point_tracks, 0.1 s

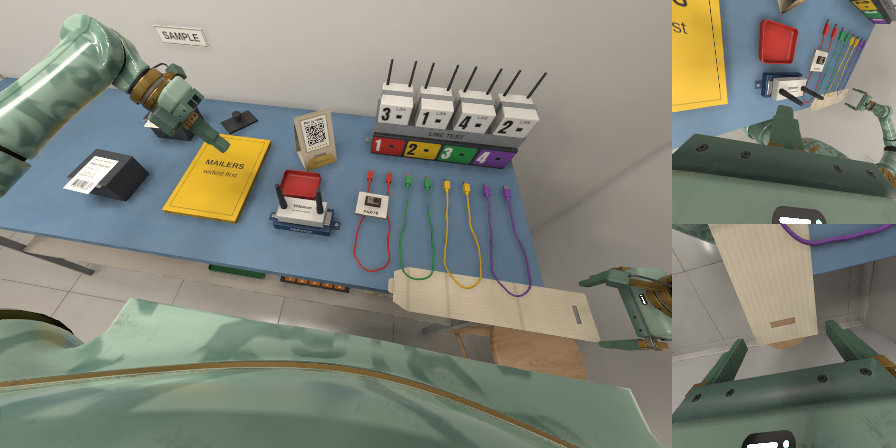R 541 182 496, 0 49 87, 15 -86 48, 110. L -239 -165 505, 62 51 59, 75 -16 -65, 0. Base. Camera 1365, 0 -49 -87
0: (667.7, 299.1, 0.392)
1: (609.8, 346.2, 0.465)
2: (586.5, 280.4, 0.528)
10: (160.7, 97.3, 0.433)
11: (223.2, 142.3, 0.498)
12: (219.0, 145.8, 0.511)
base: (0.000, 0.000, 0.000)

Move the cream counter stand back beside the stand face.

0: (680.6, 296.5, 0.377)
1: (618.7, 345.6, 0.451)
2: (593.5, 278.1, 0.513)
10: (160.6, 97.2, 0.433)
11: (223.1, 142.3, 0.498)
12: (218.9, 145.8, 0.511)
